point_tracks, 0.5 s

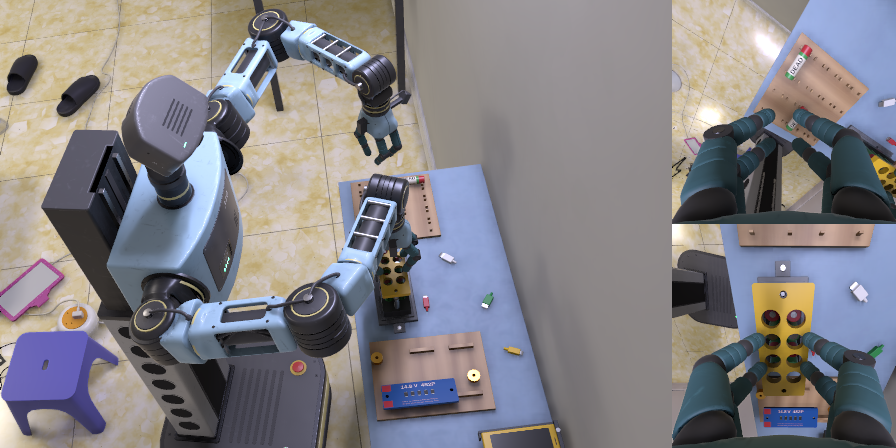R 115 76 1563, 9 60 80, 99 -13 -2, 38, tips 19 -27 131, 19 27 131, -19 26 131, -19 -27 131. L 96 -162 1693, 9 60 79, 61 59 -52, 17, tips 19 17 131, 19 -17 131, -19 -17 130, -19 17 131. Base. Camera 1411, -9 -60 -80
0: (388.6, 225.5, 1.468)
1: (376.9, 261.9, 1.564)
2: (404.7, 258.3, 1.563)
3: (0.019, -0.027, 0.131)
4: (0.019, 0.027, 0.131)
5: (-0.019, 0.026, 0.131)
6: (-0.019, -0.027, 0.131)
10: (375.5, 111.5, 1.598)
11: (383.6, 154.8, 1.684)
12: (372.8, 145.7, 1.703)
13: (0.019, 0.017, 0.131)
14: (0.019, -0.017, 0.131)
15: (-0.019, -0.017, 0.130)
16: (-0.019, 0.017, 0.131)
base: (0.000, 0.000, 0.000)

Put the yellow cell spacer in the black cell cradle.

0: (388.8, 230.2, 1.480)
1: (380.8, 265.6, 1.576)
2: (401.3, 262.9, 1.575)
3: (0.019, -0.015, 0.128)
4: (0.019, 0.008, 0.126)
5: (-0.019, 0.007, 0.126)
6: (-0.019, -0.008, 0.126)
10: (375.5, 111.6, 1.598)
11: (383.5, 154.8, 1.684)
12: (372.8, 145.7, 1.703)
16: (-0.019, 0.016, 0.130)
